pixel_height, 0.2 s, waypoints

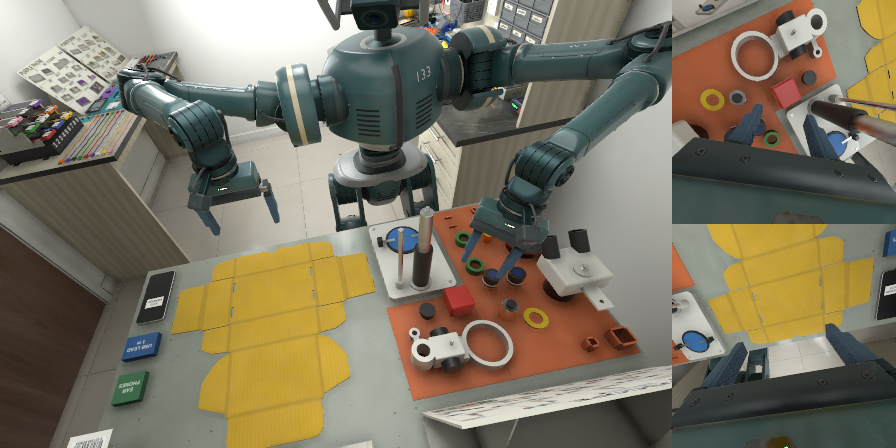R -239 421 424, 0 100 0, -99 0 -15, 110. L 213 527 355, -29 94 -17, -84 -16 52, 58. Base. Camera 667, -10 73 68, 99 14 0

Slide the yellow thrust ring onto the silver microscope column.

R245221246 L497269132515457485506
